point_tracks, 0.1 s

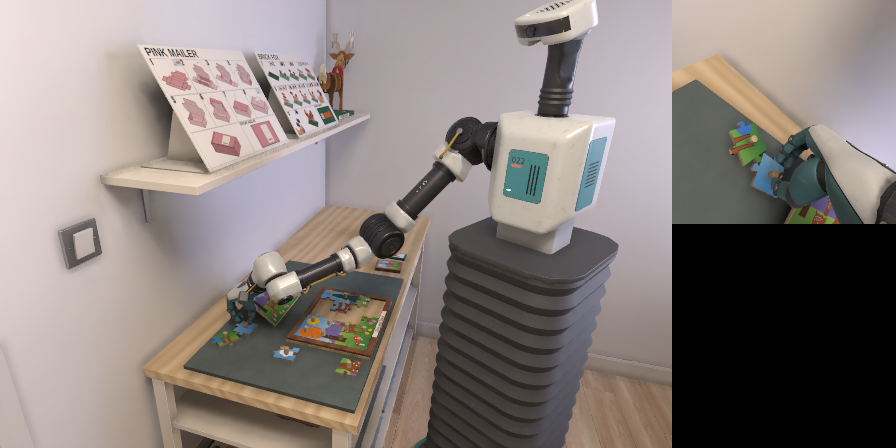R -265 271 1206, 4 87 50, -91 -18 37, 21, tips 15 29 124, 24 65 125, 6 65 125, -10 40 66, -22 39 59. Base. Camera 742, 1 -93 -36
0: (236.9, 284.0, 1.146)
1: (249.2, 318.8, 1.199)
2: (237.4, 315.1, 1.214)
3: (0.015, 0.029, 0.124)
4: (0.024, 0.065, 0.125)
5: (0.006, 0.065, 0.125)
6: (-0.010, 0.040, 0.066)
7: (-0.022, 0.039, 0.059)
base: (0.000, 0.000, 0.000)

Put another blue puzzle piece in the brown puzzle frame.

0: (237.7, 285.3, 1.150)
1: (249.1, 319.7, 1.204)
2: (239.0, 316.5, 1.217)
3: (0.015, 0.034, 0.124)
4: (0.024, 0.061, 0.125)
5: (0.006, 0.060, 0.125)
7: (-0.021, 0.039, 0.058)
